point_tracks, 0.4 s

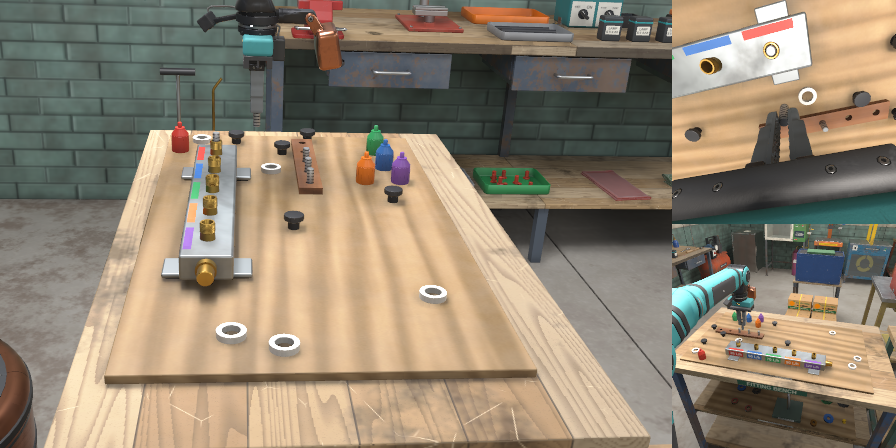R -134 -203 1408, -5 91 40, -10 -40 91, 11. Camera 525, 5 -92 -40
0: (256.5, 31.6, 1.360)
1: (255.8, 105.5, 1.394)
2: (255.5, 100.5, 1.422)

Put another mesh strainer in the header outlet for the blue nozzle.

0: (219.8, 37.1, 1.284)
1: (219.8, 115.0, 1.318)
2: (220.2, 110.0, 1.345)
